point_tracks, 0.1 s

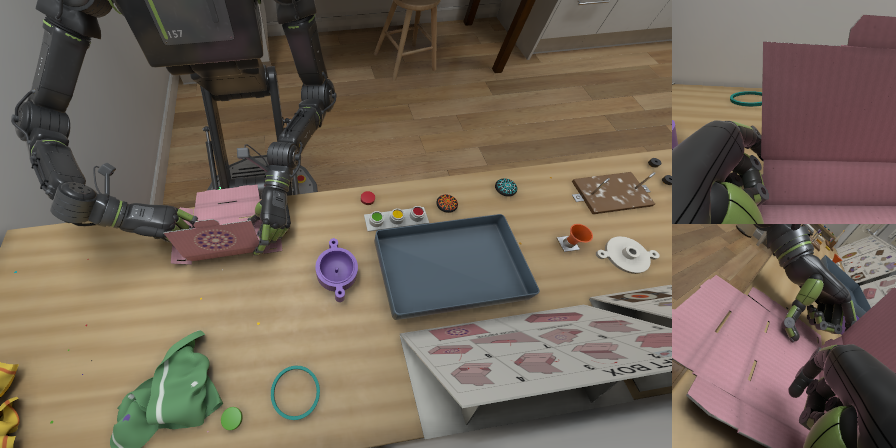R -375 22 834, 21 49 85, 98 -17 -14, 35, tips 14 13 112, 15 82 113, 6 44 74, -10 40 66, -22 39 60. L -202 42 820, -54 78 32, -42 -58 70, 48, tips 14 -3 116, 15 -87 120, 6 -44 74, -10 -40 66, -21 -39 59. Base. Camera 749, 0 -51 -86
0: (148.3, 205.9, 0.732)
1: (171.1, 234.0, 0.837)
2: (191.5, 230.2, 0.830)
3: (0.014, 0.013, 0.112)
4: (0.015, 0.082, 0.113)
5: (0.006, 0.044, 0.074)
6: (-0.010, 0.040, 0.066)
7: (-0.022, 0.039, 0.060)
10: (275.0, 200.4, 0.782)
11: (247.4, 232.1, 0.844)
12: (254.5, 249.4, 0.796)
13: (0.014, -0.003, 0.116)
14: (0.015, -0.087, 0.120)
15: (0.006, -0.044, 0.074)
16: (-0.010, -0.040, 0.066)
17: (-0.021, -0.039, 0.059)
base: (0.000, 0.000, 0.000)

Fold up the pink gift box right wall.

0: (153.2, 206.5, 0.743)
1: (174.9, 234.2, 0.848)
2: (195.3, 230.4, 0.841)
3: (0.014, 0.012, 0.112)
4: (0.014, 0.081, 0.113)
5: (0.006, 0.044, 0.075)
7: (-0.021, 0.039, 0.060)
10: (274.4, 201.7, 0.787)
11: (247.2, 232.8, 0.851)
12: (254.7, 251.2, 0.800)
13: (0.012, 0.003, 0.116)
